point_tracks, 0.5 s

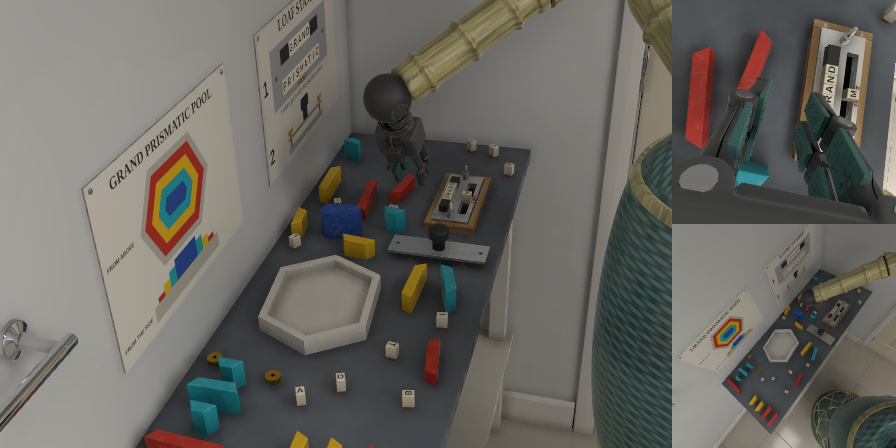R 150 -109 1756, 26 49 84, 91 16 -38, 34. Base. Camera 1791, -5 -85 -52
0: (398.8, 133.1, 1.655)
1: (397.8, 165.9, 1.766)
2: (423.8, 169.8, 1.745)
base: (0.000, 0.000, 0.000)

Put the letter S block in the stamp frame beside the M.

0: (379.2, 145.6, 1.660)
1: (379.9, 177.2, 1.770)
2: (405.4, 181.8, 1.749)
